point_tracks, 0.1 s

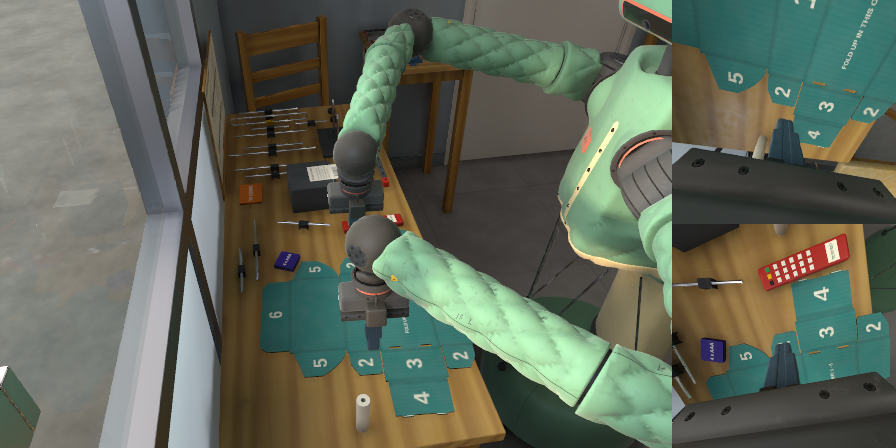R 41 10 1130, 1 68 73, 100 -7 4, 0. L 64 204 900, 3 84 54, 100 -6 4, 0. Camera 1601, -2 -77 -64
0: (354.6, 187.2, 1.043)
1: (349.3, 227.9, 1.130)
2: (358.5, 227.3, 1.130)
10: (372.5, 287.3, 0.835)
11: (377.8, 340.2, 0.900)
12: (366.3, 341.0, 0.900)

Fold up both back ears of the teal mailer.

0: (354.8, 199.4, 1.060)
1: (349.5, 239.1, 1.146)
2: (358.5, 238.5, 1.147)
10: (371.1, 297.5, 0.853)
11: (376.2, 348.4, 0.919)
12: (365.0, 349.2, 0.918)
